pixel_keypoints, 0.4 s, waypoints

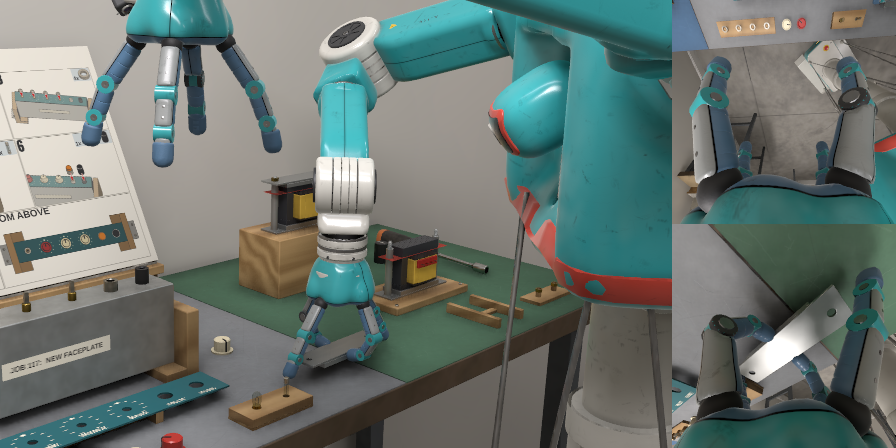R 3 162 1198, -3 97 25, 75 19 -63, 30, tips 0 -22 110, 87 0 116, 0 21 110, -86 0 116. L -124 -71 786, -3 97 25, 4 -25 97, 126, tips 0 73 123, 73 0 123, 0 -73 123, -73 0 123. Base. Camera 1324, 3 -97 -25

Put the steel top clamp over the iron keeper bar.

R523494539510624534530634542t500508495i493500504m500489494r506500504 L345144500362347500327392500 B500500500
